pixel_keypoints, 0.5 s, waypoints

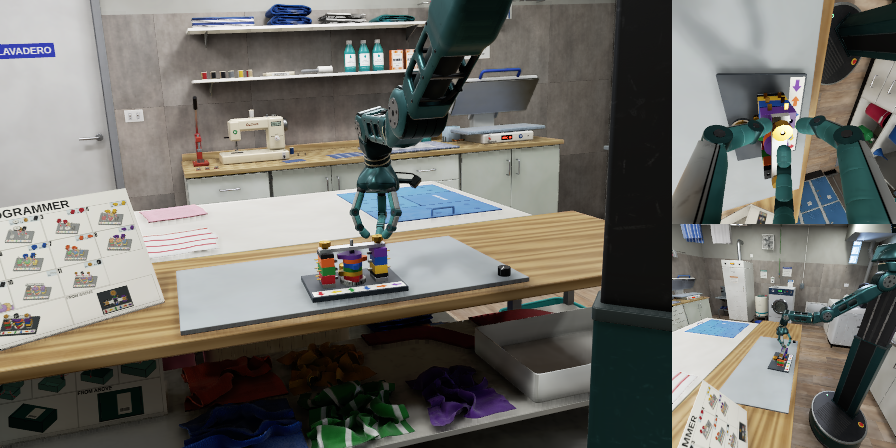R 93 19 1348, -3 100 -5, -27 -5 -96, 33, tips 0 -25 153, 22 13 152, -21 12 152. Base. Camera 473, -5 -97 -23

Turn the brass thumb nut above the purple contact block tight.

R538433501540512490540511511t500516494i483490492m517490492 B500500500
